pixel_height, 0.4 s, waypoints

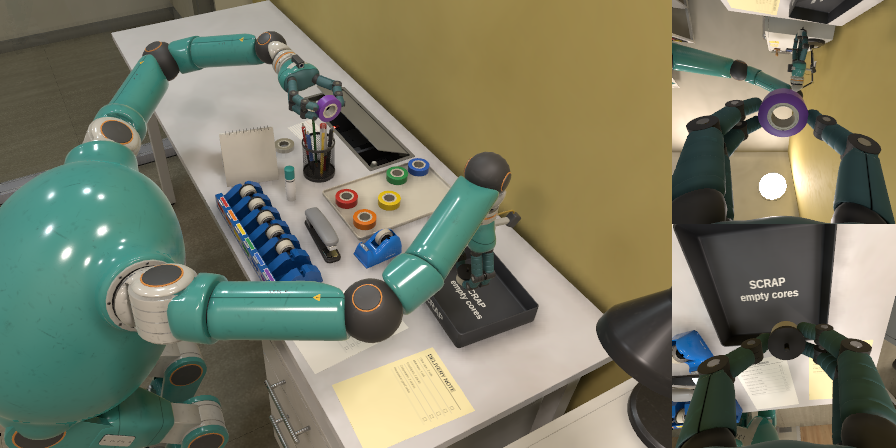R 243 861 803, 0 100 1, 35 1 -94, 25, tips 0 -21 144, 12 22 146, -12 22 146. L -22 688 1108, 53 12 -84, 84 3 54, 46, tips 0 32 145, 12 -31 147, -12 -31 147. Base. Camera 985, 0 68 74, 100 0 0

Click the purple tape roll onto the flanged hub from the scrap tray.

R465271124500500500485t500540476i500463480m500462479 L325104297500500500485t500484496i500513497m500514497 B500502521
